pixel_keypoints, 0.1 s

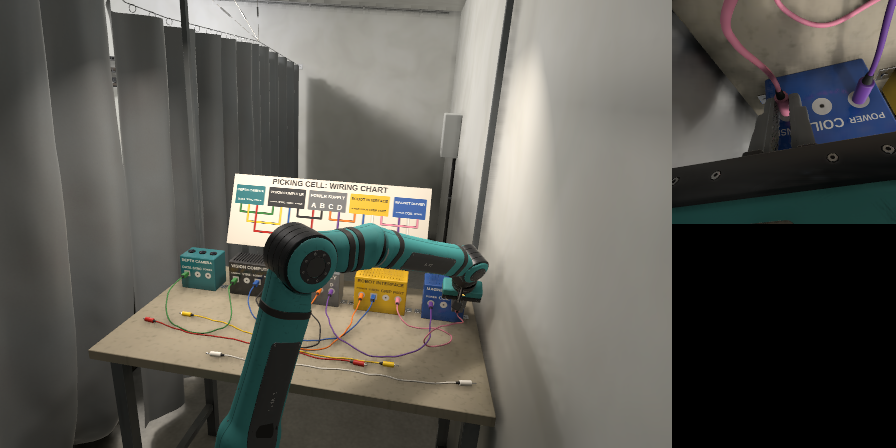R 380 261 1349, 7 68 73, -98 -9 18, 12. Base. Camera 721, 3 -95 -31

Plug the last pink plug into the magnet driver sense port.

R625588508623621508616620507 B500500500
